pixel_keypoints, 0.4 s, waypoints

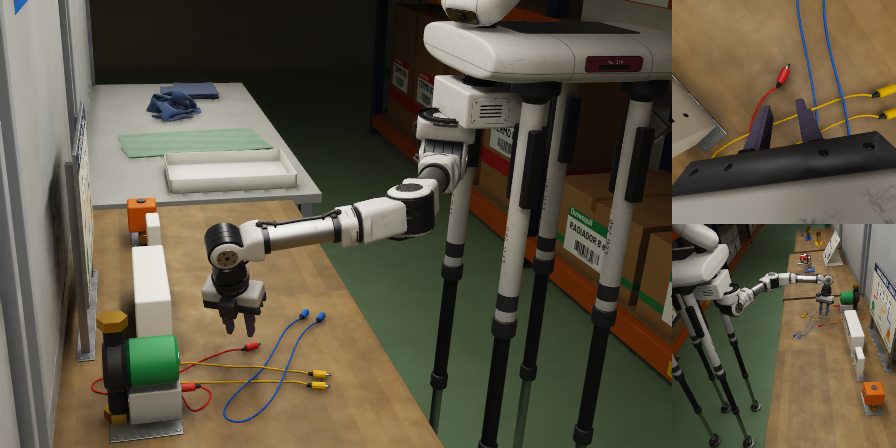R -188 205 1564, 5 75 66, 97 11 -20, 32. Base. Camera 848, 4 -93 -37

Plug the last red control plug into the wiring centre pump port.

R396575532404634531421646518 B500500500
